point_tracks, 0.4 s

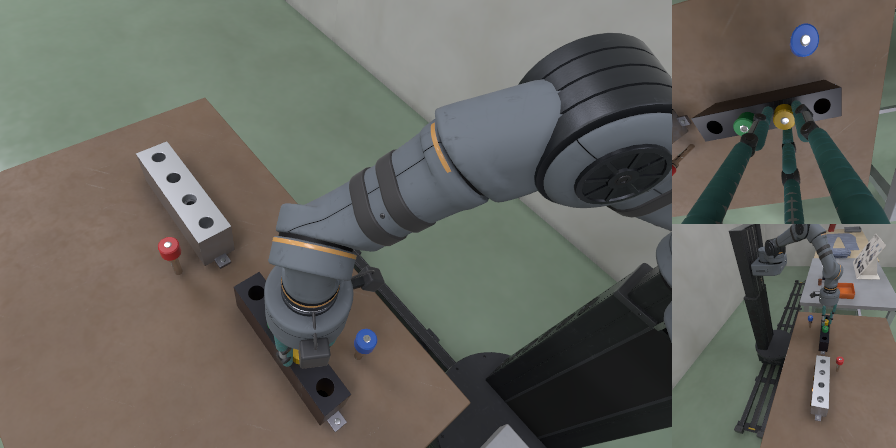R -51 186 635, -11 57 81, 93 35 -12, 35. Base. Camera 726, 12 -57 -82
0: (304.9, 316.0, 0.538)
1: (283.8, 340.3, 0.639)
2: (317.8, 354.8, 0.632)
base: (0.000, 0.000, 0.000)

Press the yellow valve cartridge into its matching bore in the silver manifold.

0: (305.5, 312.8, 0.529)
1: (287.2, 339.3, 0.629)
2: (315.1, 351.2, 0.624)
